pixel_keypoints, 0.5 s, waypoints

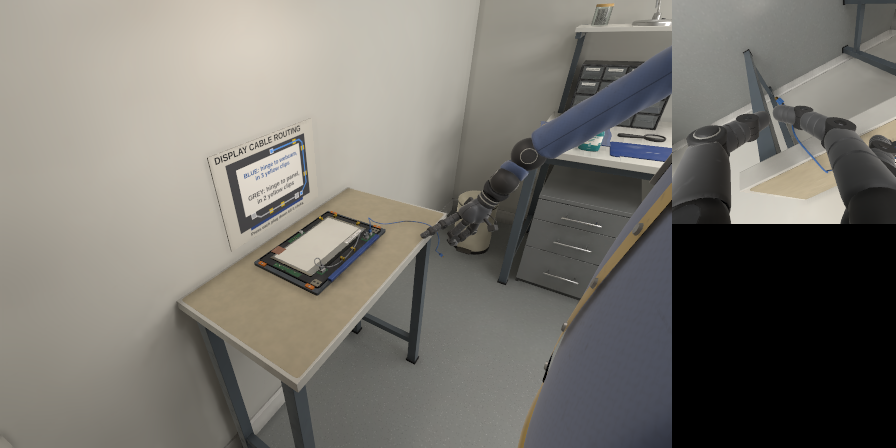R 387 54 1174, -39 67 63, -85 1 -53, 66, tips 0 -30 177, 15 -4 167, -15 122 159. Base. Camera 1468, -5 -85 -52

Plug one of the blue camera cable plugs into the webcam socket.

R632489498618525497607534491t500499499i500500500m500500500 B500500500
